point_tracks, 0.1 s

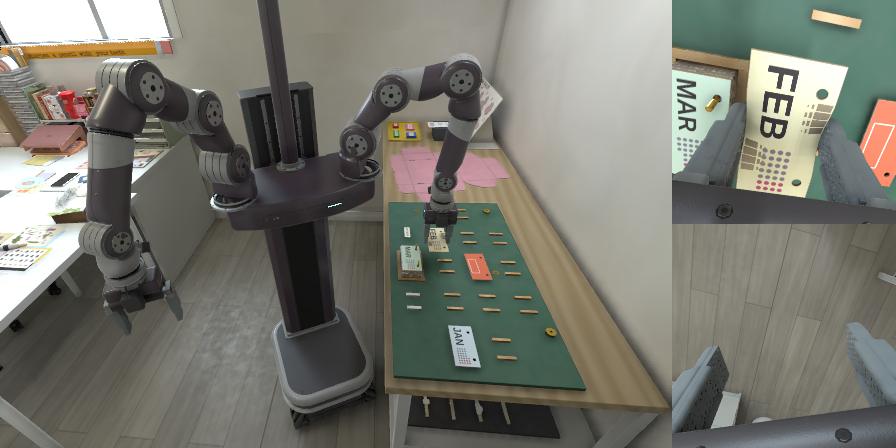R -393 205 746, 5 80 60, 94 -24 23, 94. L 326 46 1124, 6 80 60, 99 1 -12, 58. Base. Camera 1621, -5 -80 -59
0: (129.6, 279.2, 0.674)
1: (123.4, 326.6, 0.732)
2: (180.0, 310.7, 0.759)
10: (440.0, 206.4, 1.052)
11: (447.9, 237.4, 1.119)
12: (423.3, 236.9, 1.128)
base: (0.000, 0.000, 0.000)

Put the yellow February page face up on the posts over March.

0: (129.4, 279.3, 0.674)
1: (123.3, 326.8, 0.732)
2: (179.8, 310.8, 0.759)
10: (424.5, 210.2, 1.040)
11: (433.3, 241.3, 1.107)
12: (408.6, 240.7, 1.116)
